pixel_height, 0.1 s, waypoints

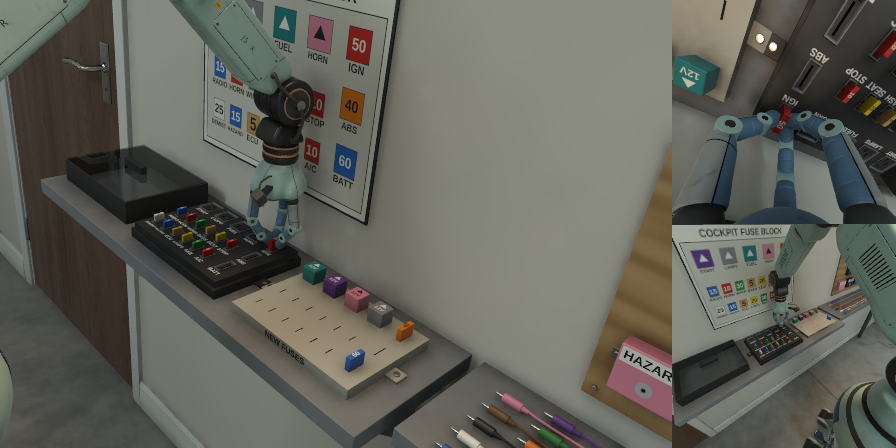R -53 503 943, 1 100 0, -70 1 71, 2, tips 0 -13 144, 5 5 143, -4 5 145. Base. Camera 552, 5 44 90, 99 -11 0

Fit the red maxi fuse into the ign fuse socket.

R274240044499499501507t500509495i489494492m511493491 B500500500
